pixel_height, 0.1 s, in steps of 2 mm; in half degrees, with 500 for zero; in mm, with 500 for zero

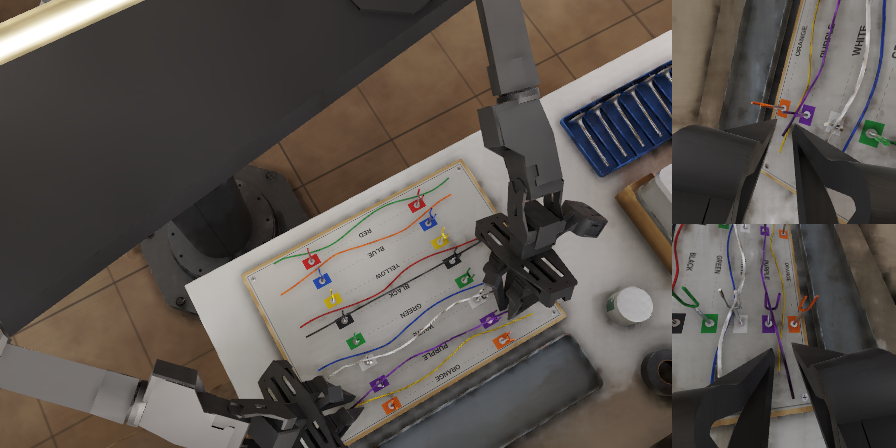R 10 842 15, 63 77 12, 56 -34 -76, 18. L 225 826 143, 3 84 -55, -42 51 75, 16. Camera 1692, -1 95 30, 100 1 0

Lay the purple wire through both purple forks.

R352407423499499500496 L509309431500500500496
